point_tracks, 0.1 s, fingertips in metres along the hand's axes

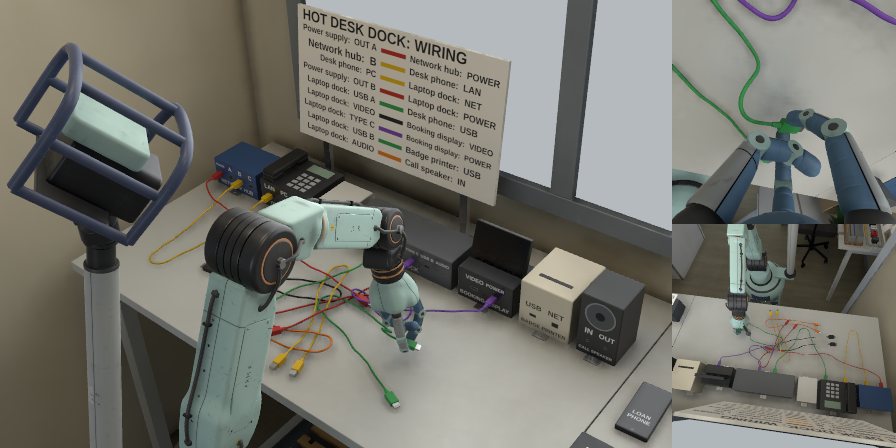R 129 218 1633, 22 84 49, 84 9 -54, 23, tips 0 28 102, 13 5 146, -15 7 147. Base. Camera 1179, -7 -81 -58
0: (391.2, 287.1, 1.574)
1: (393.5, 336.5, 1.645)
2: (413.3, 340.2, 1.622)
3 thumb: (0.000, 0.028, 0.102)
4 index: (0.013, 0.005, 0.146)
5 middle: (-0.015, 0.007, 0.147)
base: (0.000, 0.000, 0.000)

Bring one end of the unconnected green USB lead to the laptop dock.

0: (386.6, 285.7, 1.577)
1: (394.0, 335.3, 1.644)
2: (407.4, 336.5, 1.631)
4 index: (-0.004, 0.004, 0.138)
5 middle: (0.002, 0.005, 0.139)
